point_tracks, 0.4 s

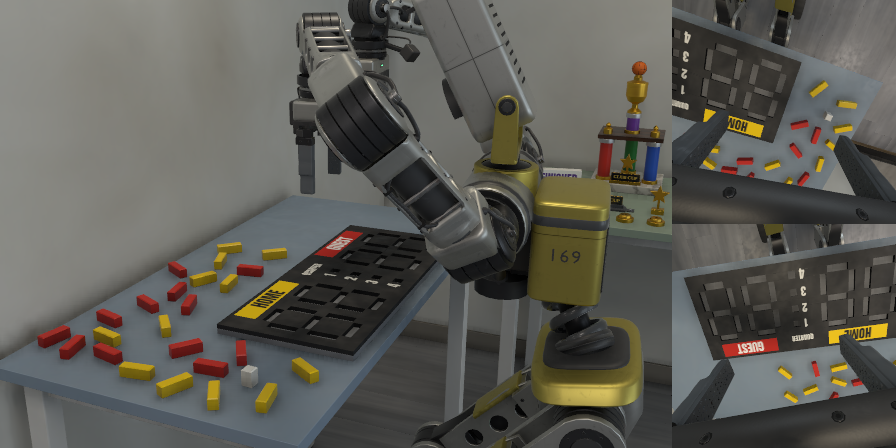R 61 -190 1458, 1 95 31, -32 30 -90, 110. L -22 -74 1182, 0 95 31, -32 30 -90, 110. Base. Camera 592, 0 -95 -31
0: (368.3, 56.4, 1.421)
1: (377.3, 115.5, 1.517)
2: (357.5, 128.1, 1.400)
10: (319.9, 95.3, 1.144)
11: (305.6, 185.4, 1.123)
12: (334.6, 164.5, 1.240)
base: (0.000, 0.000, 0.000)

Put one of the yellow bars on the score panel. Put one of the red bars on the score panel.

0: (368.6, 56.3, 1.420)
1: (377.5, 115.5, 1.516)
2: (357.7, 128.0, 1.399)
10: (320.1, 95.3, 1.144)
11: (305.8, 185.4, 1.123)
12: (334.7, 164.6, 1.240)
base: (0.016, 0.002, 0.199)
